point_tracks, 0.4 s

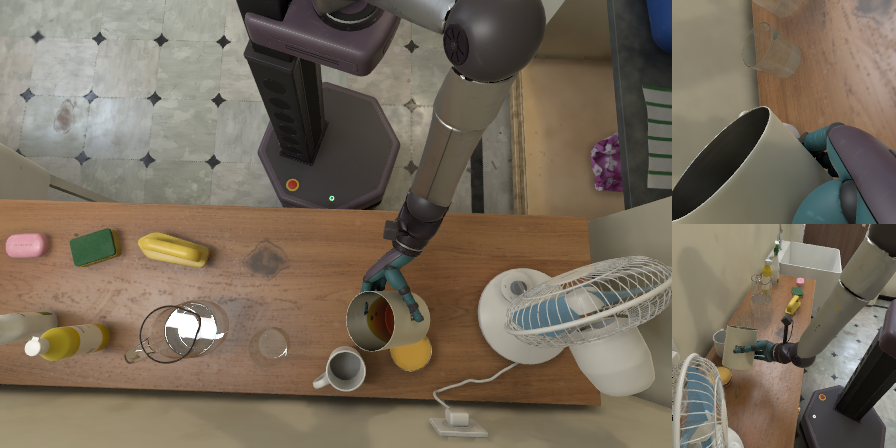R 102 178 814, 17 99 1, -78 13 61, 96, tips 15 -15 122, 20 108 123, 4 101 126, -13 100 121, -28 99 105. Camera 976, -1 -17 -99
0: (377.6, 254.1, 0.813)
1: (414.9, 315.5, 0.779)
2: (363.2, 315.2, 0.849)
3: (0.015, -0.015, 0.122)
4: (0.020, 0.108, 0.123)
5: (0.004, 0.101, 0.126)
6: (-0.013, 0.100, 0.121)
7: (-0.028, 0.099, 0.105)

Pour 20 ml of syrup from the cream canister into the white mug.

0: (376.3, 284.6, 0.793)
1: (416.1, 347.4, 0.745)
2: (376.4, 345.2, 0.833)
3: (0.017, 0.028, 0.126)
4: (0.020, 0.088, 0.128)
5: (0.004, 0.092, 0.126)
6: (-0.012, 0.092, 0.122)
